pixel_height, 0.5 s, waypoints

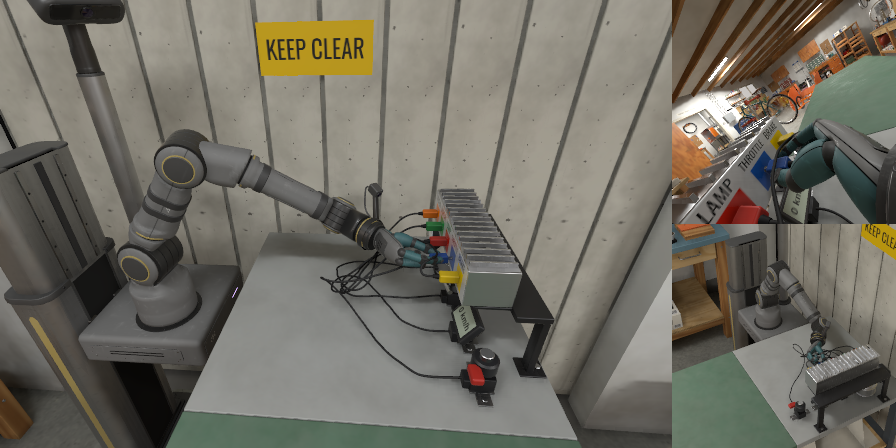R 172 372 526, 98 15 -11, -12 1 -99, 4, tips 9 29 104, 13 52 105, 6 38 53. Base. Camera 536, -1 50 87, 100 2 0

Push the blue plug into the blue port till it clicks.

R439253166500500499496t508533483i507468482m499500500 B500500500
